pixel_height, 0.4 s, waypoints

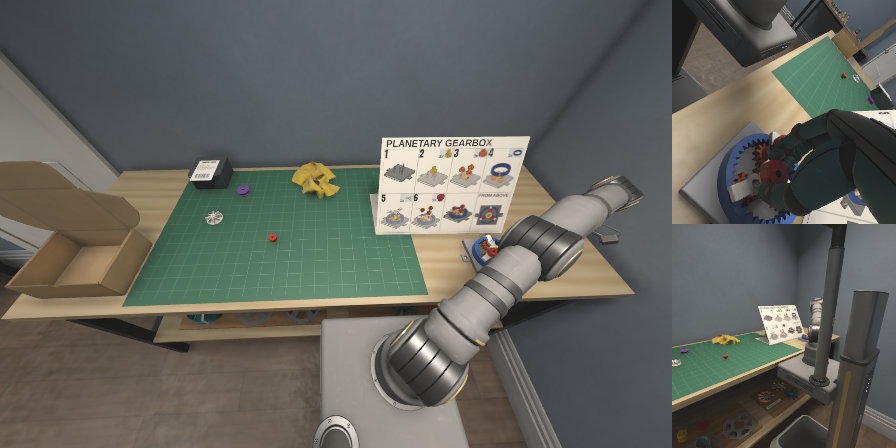R 500 535 328, 0 100 -1, -100 0 -7, 19, tips 13 23 104, 21 55 105, 6 55 105. Base. Camera 616, 0 79 61, 100 0 0

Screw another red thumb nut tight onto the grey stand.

R514247079500500499486t501507498i499496499m500496499
